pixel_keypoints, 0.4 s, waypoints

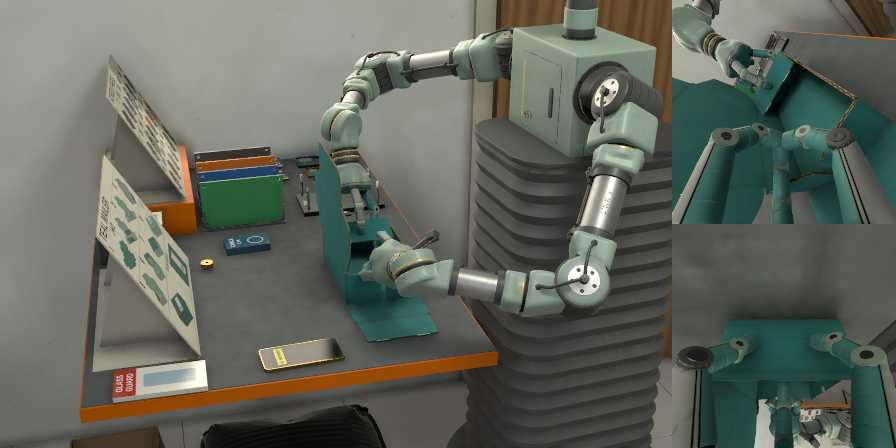R 45 16 2008, 14 99 -9, 93 -16 -33, 67, tips 0 -42 145, 37 19 145, -36 21 145. L 86 69 1822, -23 -7 97, 89 39 24, 0, tips 0 3 132, 6 -5 133, -4 -6 133. Base. Camera 887, -3 -91 -40

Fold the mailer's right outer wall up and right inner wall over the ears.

R515450476503525502535527504t500504500i493498498m506496499 L560567503549560503536551502t500488488i480513481m517513481 B500500500
